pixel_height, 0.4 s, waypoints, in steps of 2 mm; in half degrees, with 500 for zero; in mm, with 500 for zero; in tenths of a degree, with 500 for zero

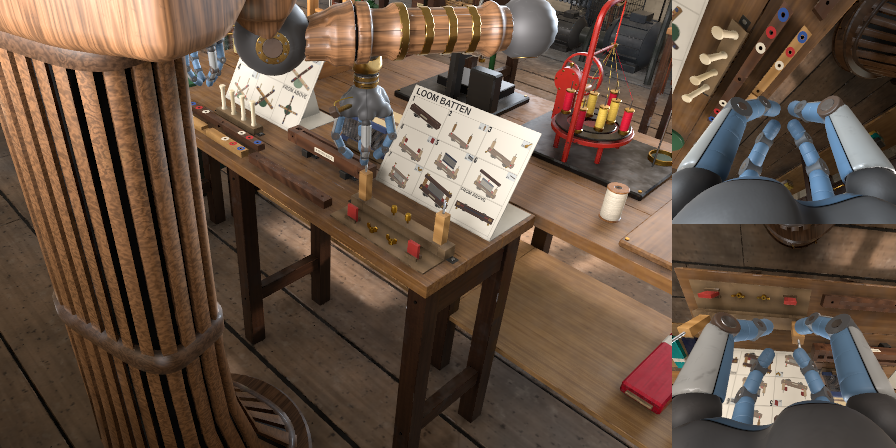R 78 748 1396, 0 100 -1, -3 1 100, 49, tips 0 -35 179, 35 0 179, 0 34 179, -35 0 179. L -393 729 1826, 0 100 0, 63 0 -78, 23, tips 0 22 179, 21 0 178, 0 -21 178, -21 0 178. Base. Camera 1821, 1 57 82, 100 -1 0

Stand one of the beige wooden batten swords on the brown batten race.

R362151537t500500500i500500500m500500500r500500500 L205078546500500500501t500500500i500500500m500500500r500500500 B534545466
